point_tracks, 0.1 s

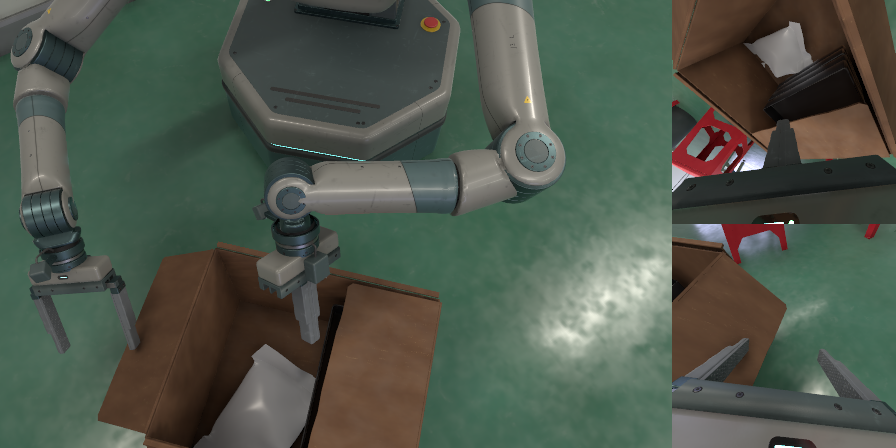R -435 217 1004, 13 91 40, -99 8 14, 128. L -42 175 883, 8 87 49, 65 -42 63, 0. Camera 1231, 1 -44 -90
0: (75.6, 285.2, 0.956)
1: (134.7, 339.6, 0.993)
2: (59.8, 343.8, 1.015)
10: (300.6, 270.4, 0.824)
11: (313.3, 328.5, 0.890)
12: (304.9, 335.4, 0.877)

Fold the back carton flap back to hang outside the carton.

0: (95.7, 295.2, 0.991)
1: (154.8, 346.1, 1.019)
2: (86.7, 352.0, 1.055)
10: (296.2, 279.6, 0.836)
11: (312.3, 340.8, 0.890)
12: (302.8, 347.1, 0.878)
